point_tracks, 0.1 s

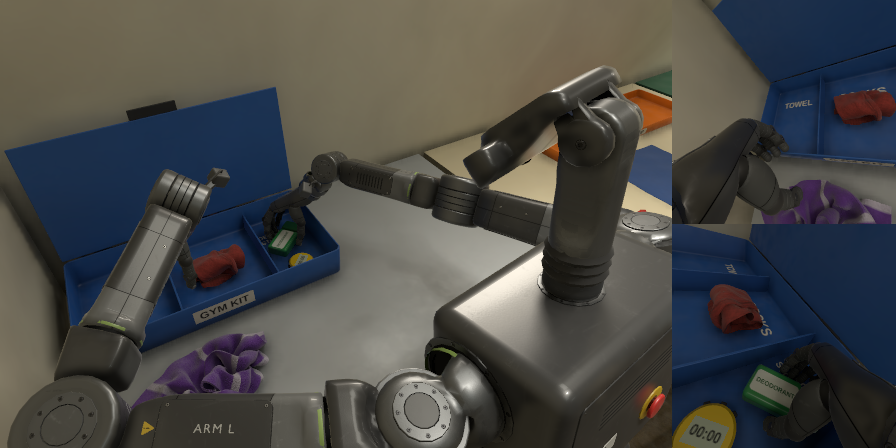R -128 33 1145, -7 91 41, -94 -19 28, 62, tips 15 8 125, 21 85 126, 4 86 126, -13 85 122, -28 88 109. L -280 93 804, 11 79 60, 89 20 -42, 50, tips 15 -14 124, 21 -79 125, 4 -80 125, -12 -80 122, -28 -82 110. Base. Camera 777, -3 -77 -64
0: (284.5, 191.0, 1.095)
1: (298.7, 239.6, 1.133)
2: (268.6, 232.9, 1.156)
3: (0.015, 0.008, 0.125)
4: (0.021, 0.085, 0.126)
5: (0.004, 0.086, 0.126)
6: (-0.013, 0.085, 0.122)
7: (-0.028, 0.088, 0.109)
10: (150.5, 221.8, 0.731)
11: (189.9, 281.1, 0.789)
12: (160.0, 271.3, 0.818)
13: (0.015, -0.014, 0.124)
14: (0.021, -0.079, 0.125)
15: (0.004, -0.080, 0.125)
16: (-0.012, -0.080, 0.122)
17: (-0.028, -0.082, 0.110)
base: (0.000, 0.000, 0.000)

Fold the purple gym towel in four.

0: (282.9, 181.9, 1.076)
1: (297.9, 231.5, 1.115)
2: (266.9, 224.9, 1.138)
6: (-0.013, 0.086, 0.122)
10: (150.6, 221.7, 0.731)
11: (190.0, 281.1, 0.789)
12: (160.0, 271.2, 0.818)
17: (-0.028, -0.081, 0.109)
